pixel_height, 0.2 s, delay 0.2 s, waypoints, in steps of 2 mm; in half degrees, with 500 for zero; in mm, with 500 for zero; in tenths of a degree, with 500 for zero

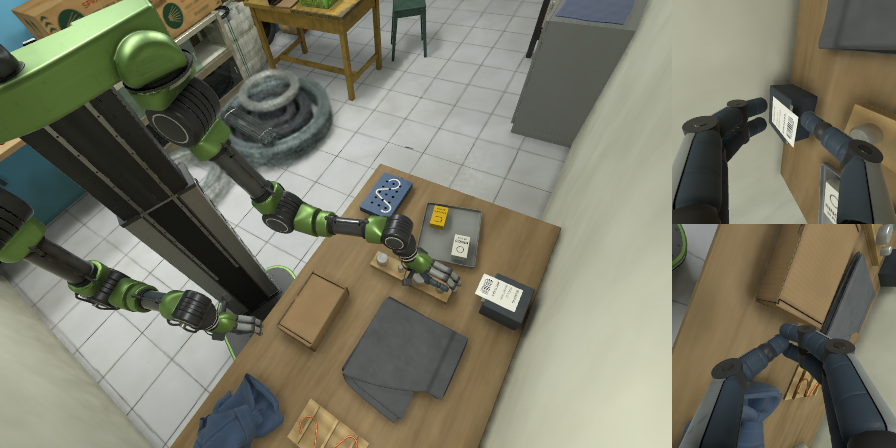R -393 949 288, 64 77 4, 77 -64 4, 0, tips 0 -4 145, 12 4 147, -12 4 146. L 178 926 378, 73 47 -49, -39 88 27, 34, tips 0 26 145, 12 -25 146, -12 -25 147. Base. Camera 1873, -13 82 56, 99 16 0

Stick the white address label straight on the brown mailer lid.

R257326463499501500500t500501499i500498499m500498499 L448283474499500500499t500500500i500500500m500500500 B500500499
